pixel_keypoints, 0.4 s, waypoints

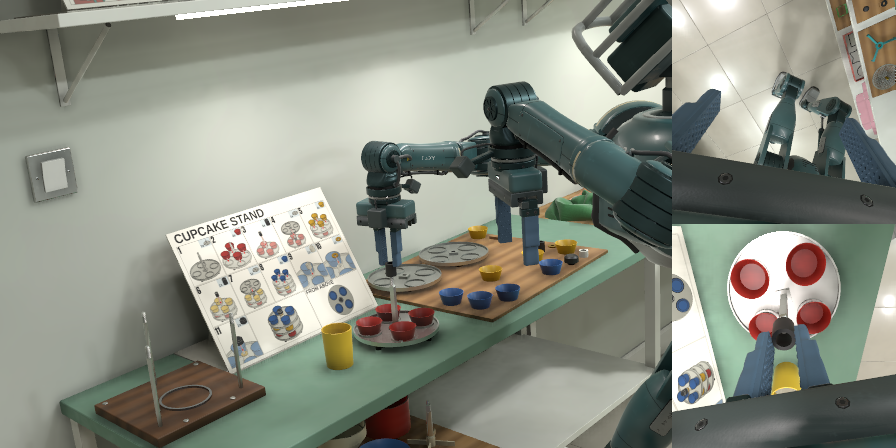R 108 71 1734, 10 96 26, 83 6 -55, 21. L 269 31 1283, 10 96 26, -12 -24 96, 110. Base. Camera 689, -10 -96 -26

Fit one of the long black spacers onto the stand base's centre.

R549473502547558500560559503 L675412500 B500500500
